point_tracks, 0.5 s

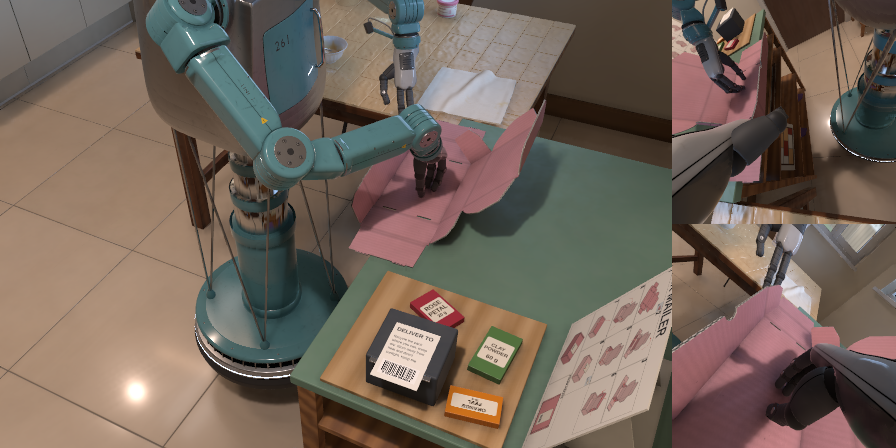R 195 -79 1531, -4 81 59, 57 -46 68, 22, tips 15 28 125, 21 66 125, 4 65 125. L 156 -311 1748, -3 48 88, -14 -87 47, 42, tips 58 -92 69, 27 -144 97, 5 -153 102. Base. Camera 1780, -2 -75 -66
0: (431.6, 137.8, 1.461)
1: (420.3, 190.7, 1.516)
2: (429.6, 182.3, 1.545)
3: (0.015, 0.028, 0.125)
4: (0.021, 0.066, 0.125)
5: (0.004, 0.065, 0.125)
10: (403.2, 64.9, 1.643)
11: (395.6, 87.8, 1.763)
12: (400.1, 107.4, 1.734)
13: (0.058, -0.092, 0.069)
14: (0.027, -0.144, 0.097)
15: (0.005, -0.153, 0.102)
base: (0.000, 0.000, 0.000)

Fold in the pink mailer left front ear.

0: (430.3, 142.2, 1.469)
1: (417.5, 195.7, 1.521)
2: (428.3, 186.3, 1.555)
4: (0.022, 0.080, 0.127)
10: (427.6, 69.1, 1.591)
11: (426.0, 92.0, 1.711)
12: (424.5, 112.8, 1.682)
13: (0.056, -0.092, 0.069)
15: (0.001, -0.156, 0.099)
